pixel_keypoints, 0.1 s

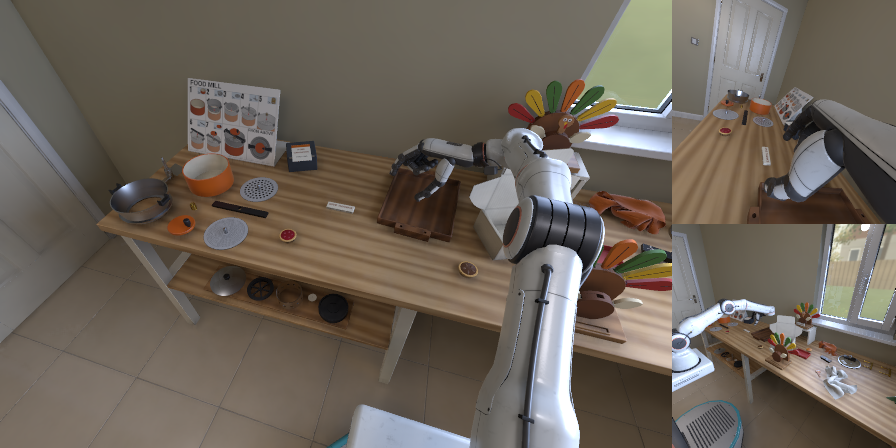R 213 -123 916, -54 59 60, -68 -72 10, 54, tips 21 14 177, 21 118 178, 9 62 105, -14 57 93, -31 55 85. Base. Camera 1599, 0 -69 -72

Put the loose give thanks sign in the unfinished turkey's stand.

R585403515572464505549440509t500500500m500500500r500500500l500500500 B500500500
